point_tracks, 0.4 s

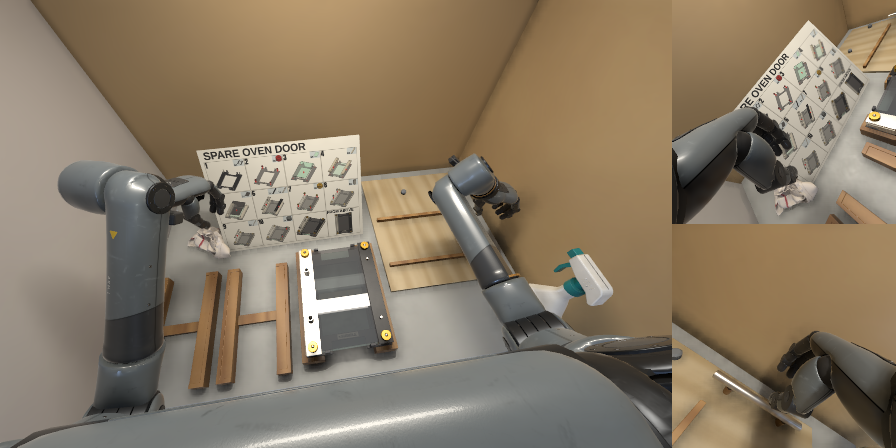R 435 -41 729, 18 54 82, 98 -21 -7, 32, tips 17 22 124, 26 71 125, 6 71 125, -15 72 121. L -281 -18 574, 0 57 82, -30 78 -55, 25, tips 17 -26 123, 25 -68 124, 6 -68 124, -13 -41 67. Base. Camera 658, 0 -57 -82
0: (502.8, 179.9, 0.630)
1: (478.2, 210.5, 0.731)
2: (496.9, 206.5, 0.727)
3: (0.017, 0.022, 0.124)
4: (0.026, 0.071, 0.125)
5: (0.006, 0.071, 0.125)
6: (-0.015, 0.072, 0.121)
10: (184.0, 176.5, 0.475)
11: (204.1, 223.0, 0.561)
12: (215.5, 207.4, 0.586)
13: (0.017, -0.026, 0.123)
14: (0.025, -0.068, 0.124)
15: (0.006, -0.068, 0.124)
16: (-0.013, -0.041, 0.067)
base: (0.000, 0.000, 0.000)

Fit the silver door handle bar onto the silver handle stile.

0: (495.7, 188.3, 0.657)
1: (473.0, 217.0, 0.757)
2: (491.0, 213.1, 0.753)
5: (0.006, 0.072, 0.125)
10: (184.0, 176.5, 0.475)
11: (204.0, 223.0, 0.561)
12: (215.6, 207.3, 0.586)
13: (0.016, -0.026, 0.123)
14: (0.026, -0.068, 0.124)
15: (0.006, -0.069, 0.125)
